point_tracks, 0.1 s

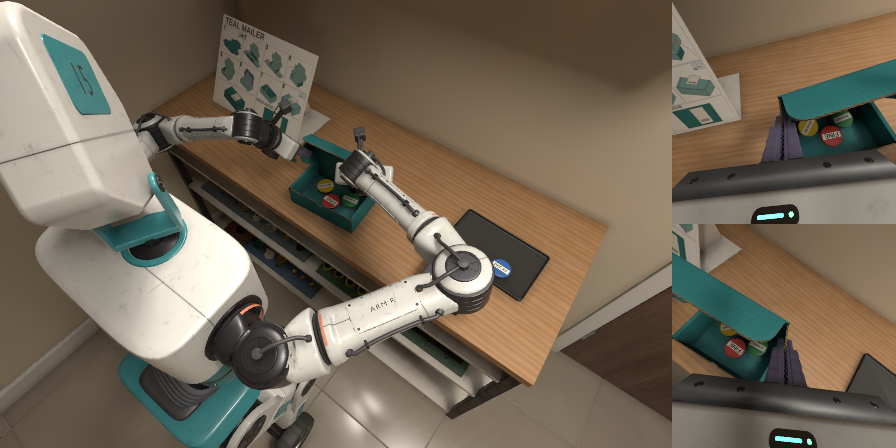R 92 -114 992, 19 -2 98, 98 10 -18, 2. L -86 -204 1061, 44 4 90, 73 57 -38, 2. Base. Camera 1701, -2 -56 -83
0: (364.5, 175.7, 0.874)
1: (365.3, 180.2, 0.994)
2: (373.5, 180.8, 0.990)
10: (281.2, 141.5, 0.954)
11: (307.7, 153.4, 1.057)
12: (302.3, 149.5, 1.066)
base: (0.000, 0.000, 0.000)

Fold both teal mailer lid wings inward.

0: (358.8, 177.1, 0.879)
1: (363.8, 180.9, 0.998)
2: (371.2, 182.5, 0.993)
10: (281.8, 151.8, 0.960)
11: (308.2, 156.1, 1.064)
12: (302.8, 153.1, 1.070)
